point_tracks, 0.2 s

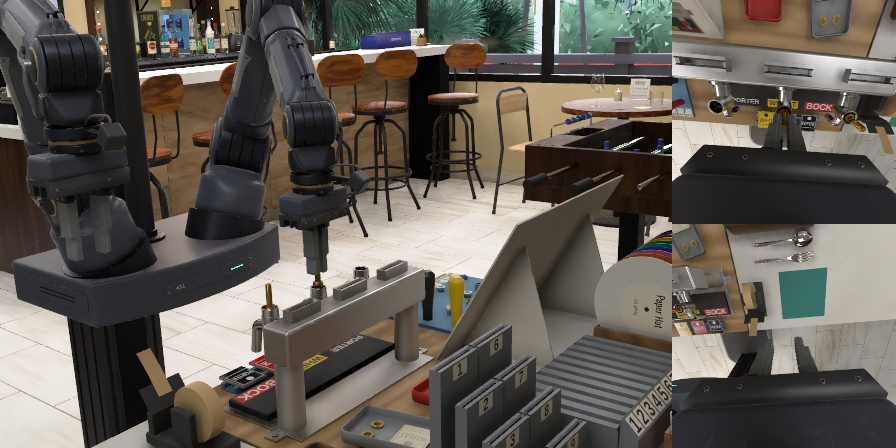R -307 28 1005, 4 97 25, -64 22 -74, 30. L -30 66 1280, 4 97 25, -64 22 -74, 8. Base. Camera 579, -4 -97 -25
0: (76.2, 149.9, 0.975)
1: (104.8, 240.8, 1.023)
2: (70.4, 250.4, 0.987)
10: (312.3, 190.5, 1.250)
11: (310.1, 266.8, 1.270)
12: (321.6, 262.3, 1.291)
base: (0.000, 0.000, 0.000)

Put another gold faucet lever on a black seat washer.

0: (76.2, 150.0, 0.974)
1: (104.8, 241.0, 1.023)
2: (70.3, 250.6, 0.986)
10: (312.7, 194.7, 1.252)
11: (312.1, 270.3, 1.275)
12: (320.4, 267.0, 1.289)
